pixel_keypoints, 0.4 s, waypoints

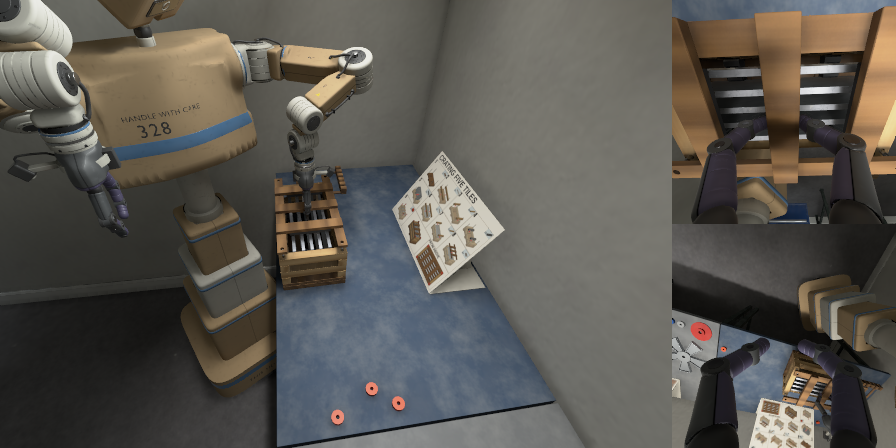R -380 -6 546, -2 74 68, -42 -62 66, 33, tips 0 -25 146, 0 24 146. L -94 -58 999, -2 74 67, 17 67 -72, 29, tips 0 22 145, 0 -24 146. Base. Camera 821, 2 -74 -68

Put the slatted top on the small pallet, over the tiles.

R251405500286506503287481497t500499500i500500500 L468426501471478507469468496t500475488i500538481
